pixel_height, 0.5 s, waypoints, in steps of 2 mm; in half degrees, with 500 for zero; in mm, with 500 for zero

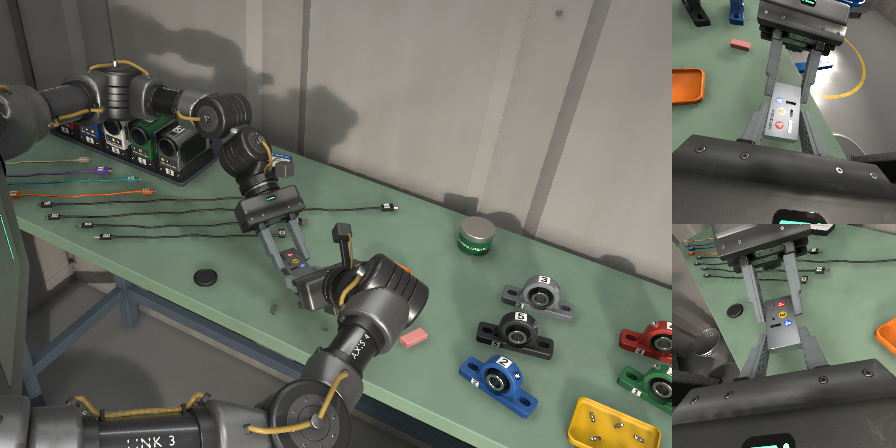R 2 799 850, -45 54 71, 84 1 54, 40. L -22 793 887, 45 55 -70, -84 -1 -54, 40. Camera 1728, 4 62 78, 100 -7 0

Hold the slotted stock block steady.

R303276465500500500460 L290258468500500500513
